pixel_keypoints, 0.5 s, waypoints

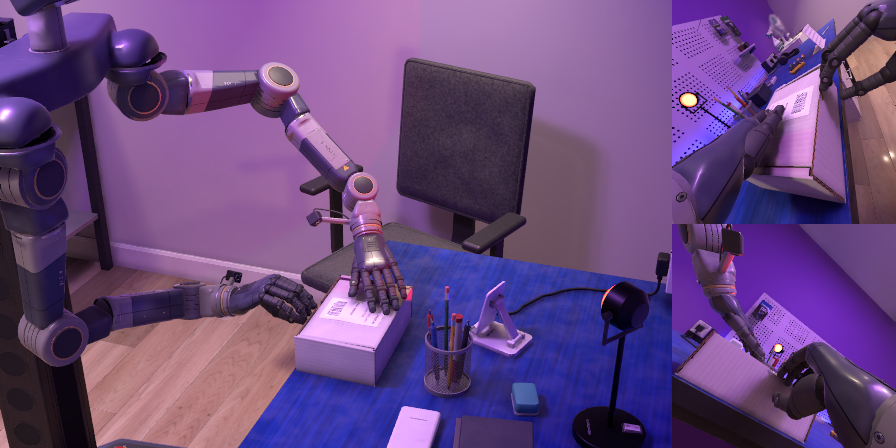R -60 169 1706, 85 52 -8, 40 -73 -55, 18, tips 15 31 124, 21 68 126, 4 61 125, -13 62 122, -28 64 110. L 66 161 1772, 7 98 19, -14 -18 97, 28, tips 56 -104 74, 26 -142 98, 2 -153 103, -19 -144 99, -39 -123 85. Base. Camera 1722, -2 -89 -45

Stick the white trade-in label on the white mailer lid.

R419594501468651499473637503t500500499i500487497m500501500l500500500 L506532506508615504511622513t500500500i500500499m498510510r501501500l500500500 B500500500
